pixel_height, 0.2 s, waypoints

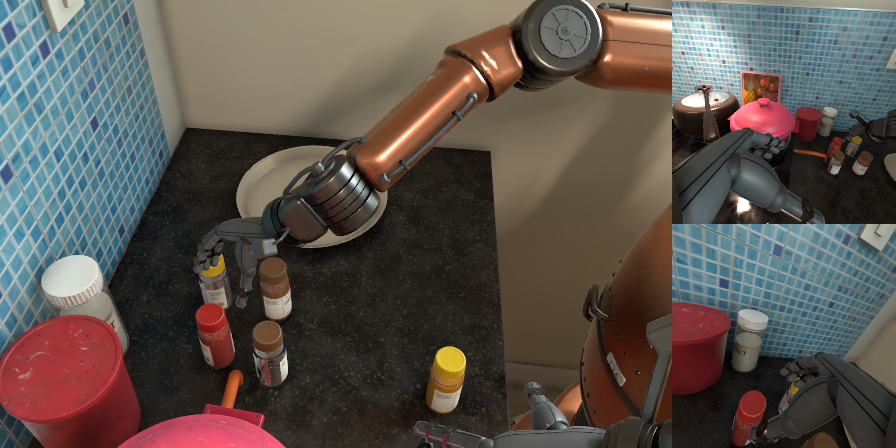R -150 624 516, -37 87 -33, -73 -4 69, 68, tips 13 -1 105, 18 79 106, 3 80 105, -10 80 102. L 116 466 247, -22 63 74, 93 -8 35, 81, tips 13 10 103, 18 -89 104, 3 -89 105, -11 -90 102. Camera 771, 0 71 71, 100 0 0

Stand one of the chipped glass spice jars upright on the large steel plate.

R216300120500504500492t500505499i500499500m500499500r500495500 L480413305
